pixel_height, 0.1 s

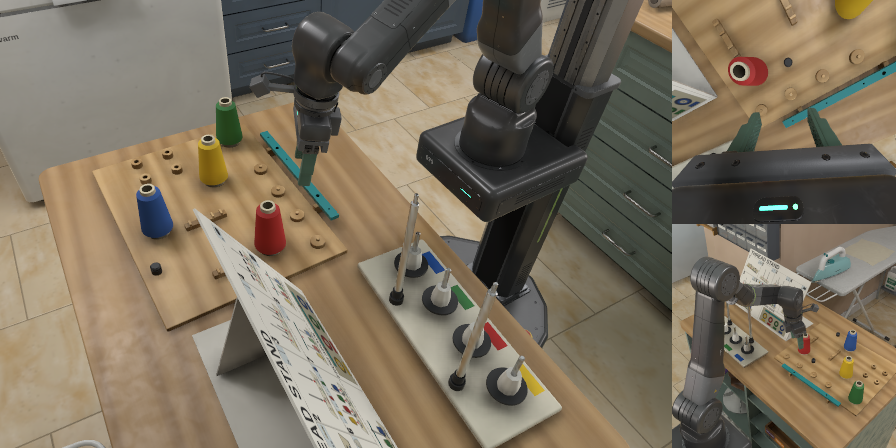R -32 614 737, -14 99 -1, -12 -1 99, 61. Base. Camera 764, 3 72 70, 100 -4 0

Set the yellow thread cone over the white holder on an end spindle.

R277152153501496496500 B500500500
